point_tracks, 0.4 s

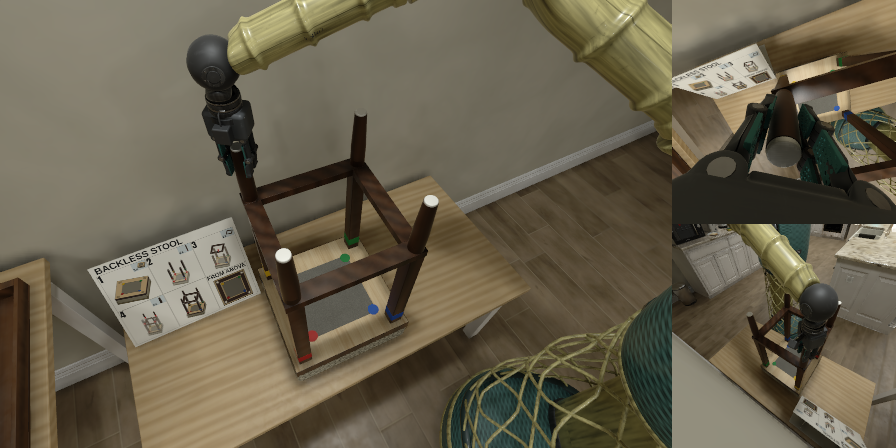R -207 -133 802, -1 59 81, 99 13 -8, 31. Base. Camera 1181, 1 -60 -80
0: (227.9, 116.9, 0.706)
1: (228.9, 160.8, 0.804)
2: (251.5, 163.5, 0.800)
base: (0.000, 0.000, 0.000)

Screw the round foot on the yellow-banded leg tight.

0: (227.6, 116.9, 0.705)
1: (231.5, 158.8, 0.807)
2: (248.5, 165.6, 0.796)
